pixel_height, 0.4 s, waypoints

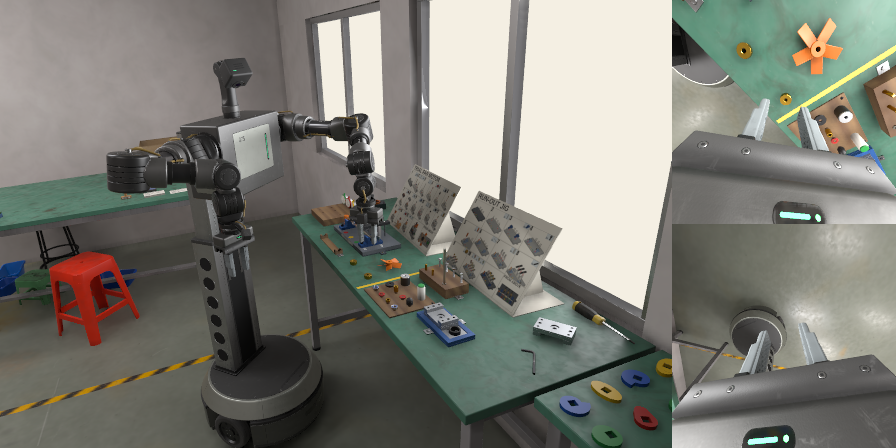R -326 592 1217, 0 100 0, -61 0 -79, 41. L 68 670 1551, 0 100 0, 87 0 -49, 40. Base. Camera 810, -3 36 93, 100 7 0

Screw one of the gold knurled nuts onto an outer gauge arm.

R238268217 L366258081500490500500 B500500500
